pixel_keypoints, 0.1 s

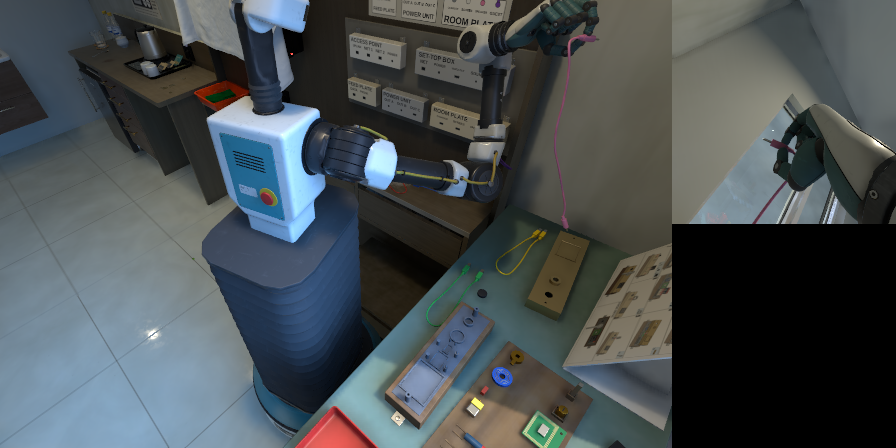R 445 -326 644, 51 72 -47, 18 -63 -76, 0, tips 18 35 106, 19 55 108, 7 45 62, -10 43 56, -22 42 51. Base. Camera 1643, -7 -73 -68

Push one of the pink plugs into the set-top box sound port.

R698178500745233503755212497t500507496i502493495m500500500r500500500l500500500 B500500500
